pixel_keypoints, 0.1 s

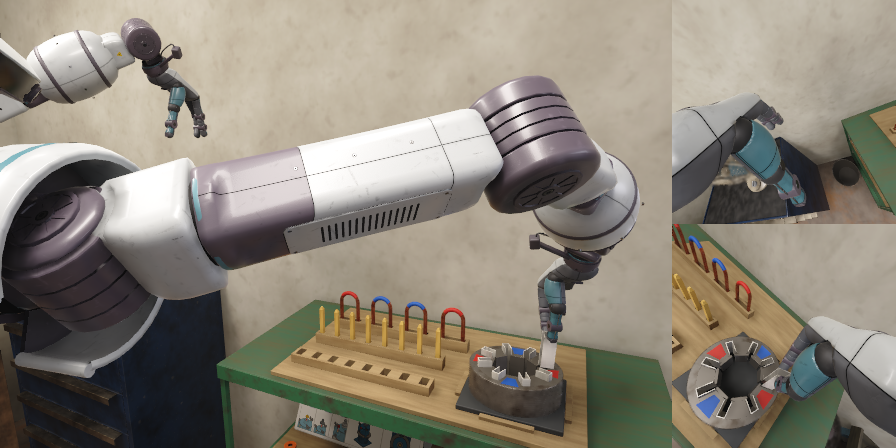R 452 226 947, -11 99 1, 19 1 98, 3, tips 21 40 153, 24 70 155, 9 56 78. L -414 -256 1239, 3 98 20, -30 20 -93, 119, tips 21 14 152, 30 -130 154, 6 -130 154. Base. Camera 582, -3 -98 -20

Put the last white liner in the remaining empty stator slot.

R718575500713661505711657498t501509498i501492497m500500500 L346293499
